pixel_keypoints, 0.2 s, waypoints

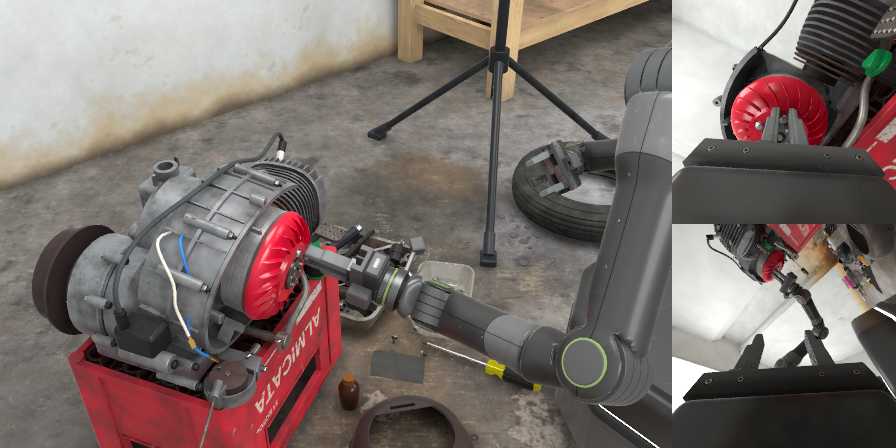R 425 -98 1498, -64 26 -72, 41 91 -4, 58. L -36 53 1153, -91 -36 23, -1 56 83, 12. Camera 1117, -4 -82 -58

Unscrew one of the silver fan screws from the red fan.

R724412500693404500709454500 L545587497479548503474544490
